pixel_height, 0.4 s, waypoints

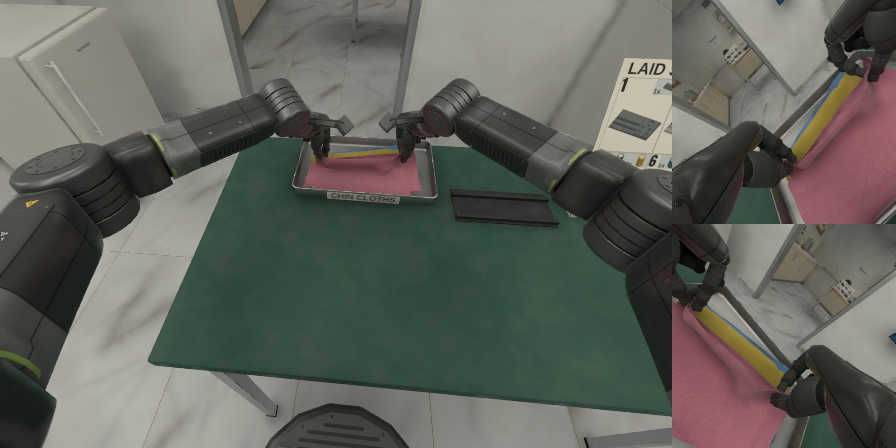R 156 470 584, 1 100 9, -20 -8 98, 8, tips 18 33 126, 19 45 116, 3 67 123, -10 40 66, -22 39 59. L -41 470 582, 1 100 9, -30 9 -95, 0, tips 16 -45 124, 27 -54 127, 4 -55 123, -10 -43 56, -22 -42 51. Base. Head 6 49. Camera 516, 0 78 62, 100 0 0

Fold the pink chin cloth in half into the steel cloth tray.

R402153044499500500492t501510497i501493497m500501500r500500500l500500499 L318153044499500501500t504468481i492520490m500510495r500500500l501501501 B500500500 E501500
